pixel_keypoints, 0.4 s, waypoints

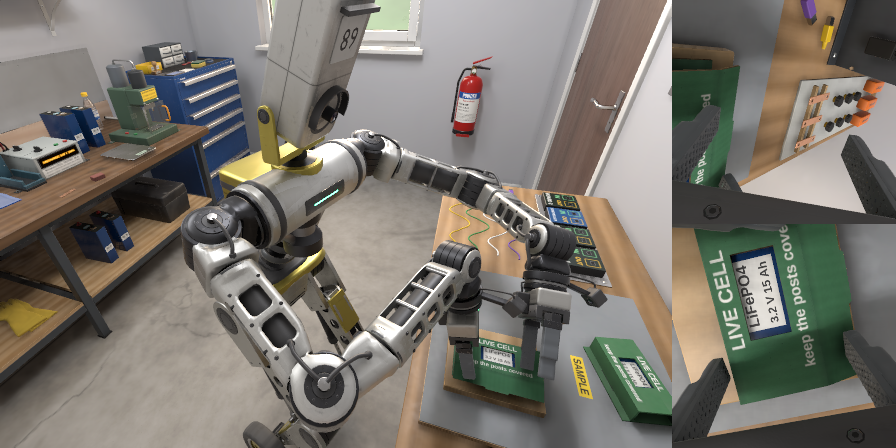R 253 239 670, 27 85 45, -32 52 -79, 90. L 327 232 577, -23 95 -20, -24 -25 -94, 96. Base. Camera 646, -2 -83 -56

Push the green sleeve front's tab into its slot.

R623626516630661518629734514 L705602500710718500688705500 B500500500
